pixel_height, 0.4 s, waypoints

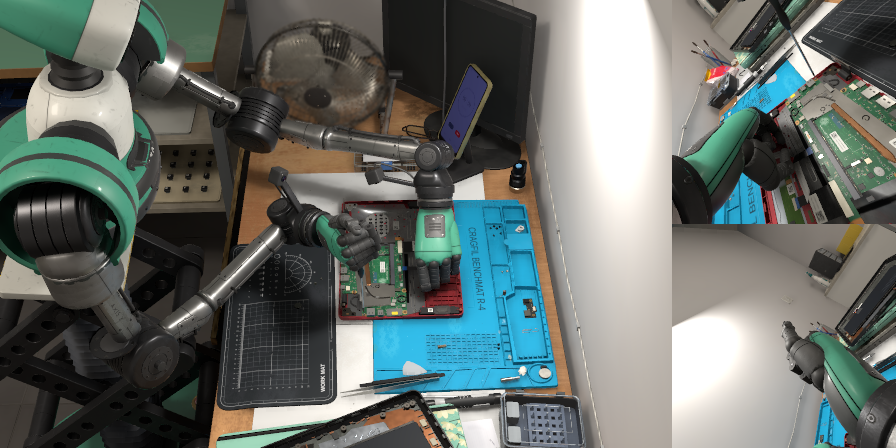R 29 1026 1099, 95 -30 -3, -7 -12 -99, 0, tips 54 100 77, 23 46 56, 5 45 53, -13 42 46, -28 41 43. L 86 1236 1175, 0 100 1, 3 -1 100, 1, tips 18 -35 106, 18 -59 108, 7 -44 74, -10 -40 65, -21 -39 59. Base. Camera 1246, -4 68 73, 100 6 0

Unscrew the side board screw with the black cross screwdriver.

R392224217500497500500t501500500i500502499m500503499r500501500l500501500 L425282004501500500502i499495503m500500501r500500500l501501499 B500500500
